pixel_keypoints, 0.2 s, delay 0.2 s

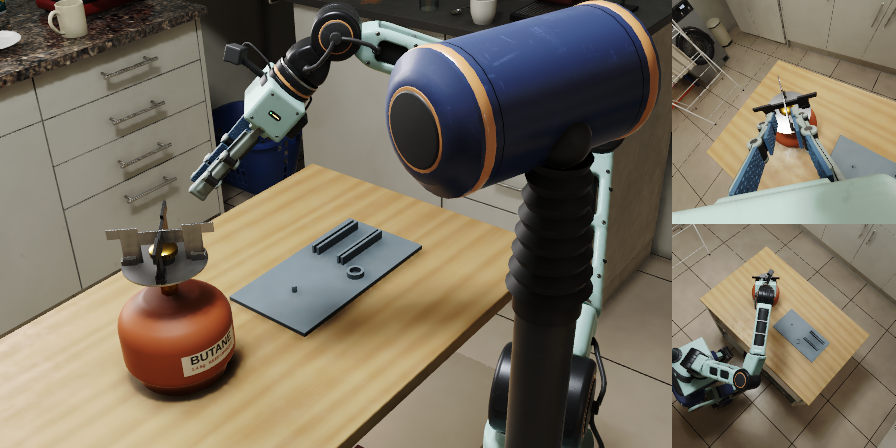R -184 -64 1223, -66 67 34, -8 -51 86, 26. Base. Camera 894, -4 -86 -51

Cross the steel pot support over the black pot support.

R435315491380429475382386506 B500500500
